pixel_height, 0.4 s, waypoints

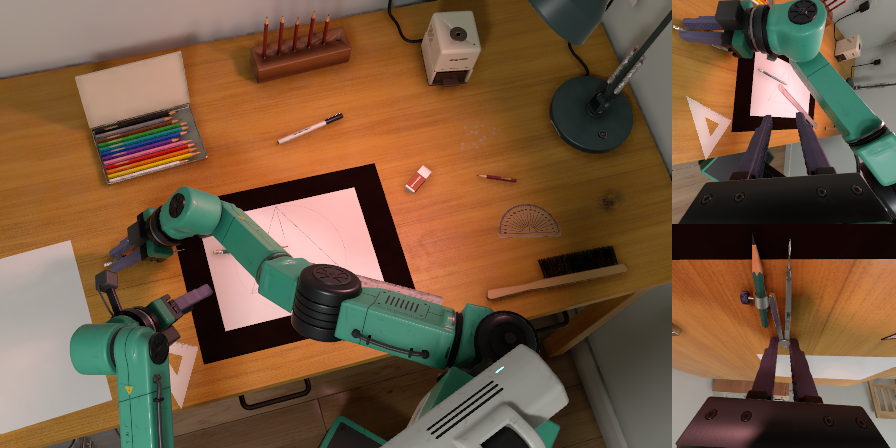R -208 1566 553, -59 80 -10, 17 0 -99, 16. L -62 1375 426, 47 70 53, 63 -69 36, 35. Camera 1581, 10 92 37, 99 -11 0

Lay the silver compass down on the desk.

R117258016500500500514 L194298205
